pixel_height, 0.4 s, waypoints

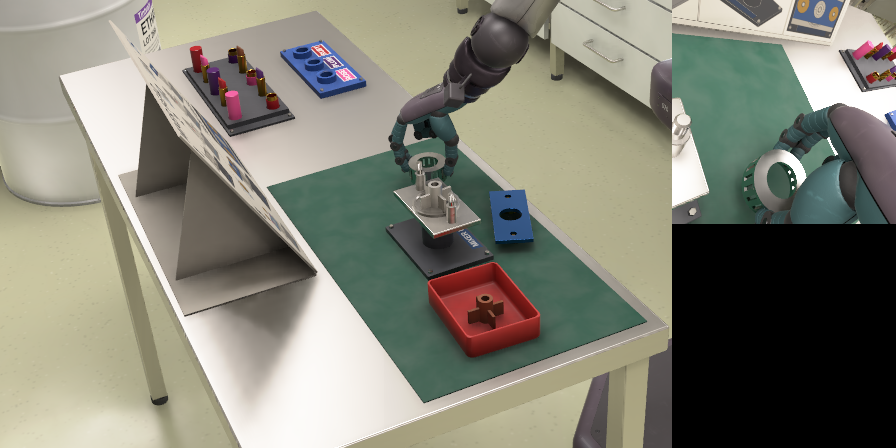R 51 851 1439, 0 100 0, -89 0 45, 49, tips 15 13 124, 24 77 125, 6 77 125, -10 40 61, -21 40 55. Base. Camera 903, -5 55 83, 100 10 0

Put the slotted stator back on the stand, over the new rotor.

R423116142500476500485t501523496i499489498m500489497r500501496l500501497 B500500500
